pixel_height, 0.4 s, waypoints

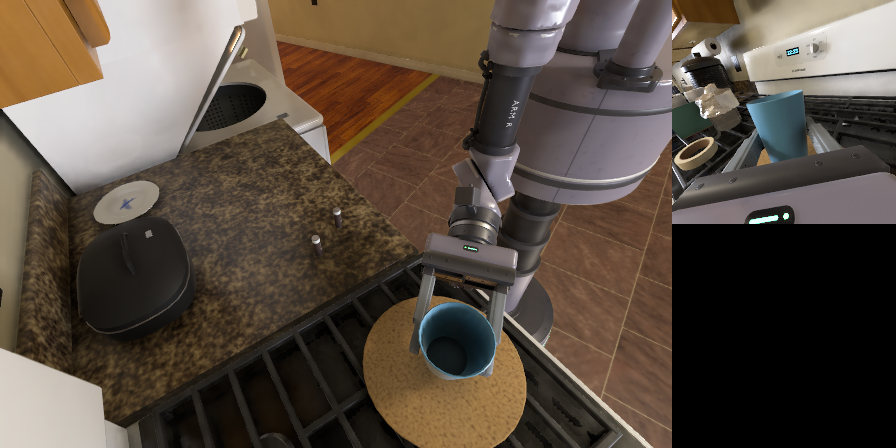R 94 411 167, -36 23 -91, -93 0 37, 68. Camera 529, -7 72 69, 99 10 0

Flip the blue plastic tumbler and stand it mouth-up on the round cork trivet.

R448352114500500500497
